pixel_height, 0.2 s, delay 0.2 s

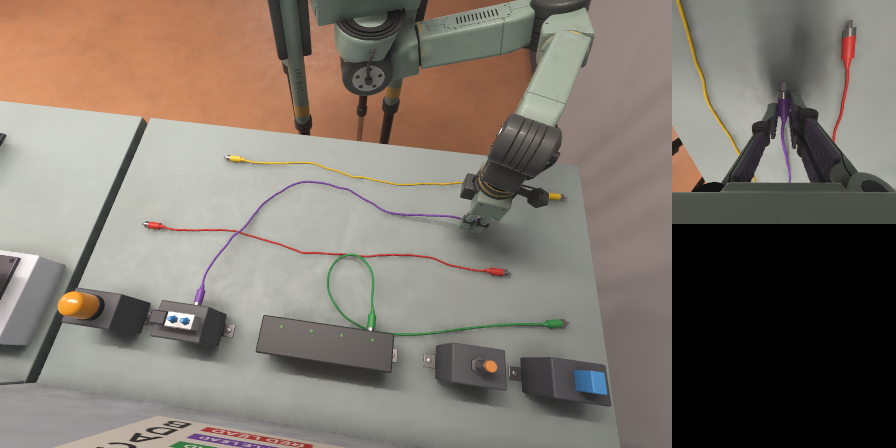R 270 629 264, 8 100 -3, -29 0 -96, 14. Base. Camera 677, -1 93 38, 100 1 0

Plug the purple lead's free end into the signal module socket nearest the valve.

R463209127501532500486 B500500500
